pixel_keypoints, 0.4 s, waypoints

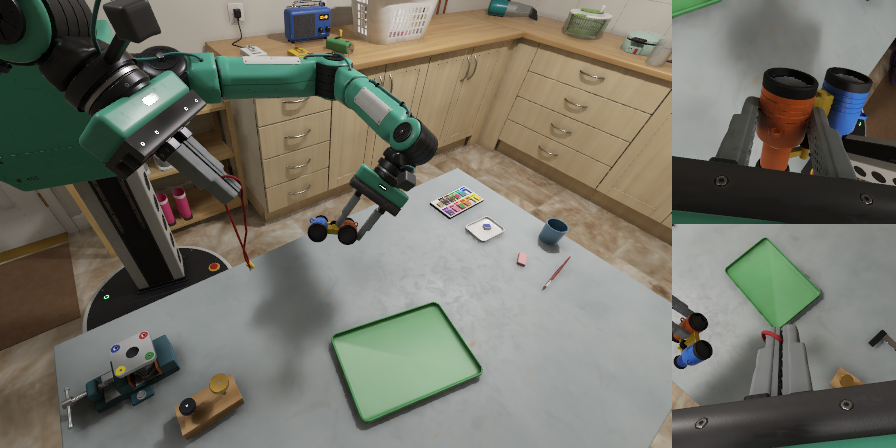R -123 -39 361, 63 64 44, -20 68 -71, 1. L 30 7 670, -57 79 23, -82 -56 -11, 39. Camera 637, 5 -72 -69

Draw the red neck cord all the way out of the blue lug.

R292317500392441496386453504 L548433500504494501523513499
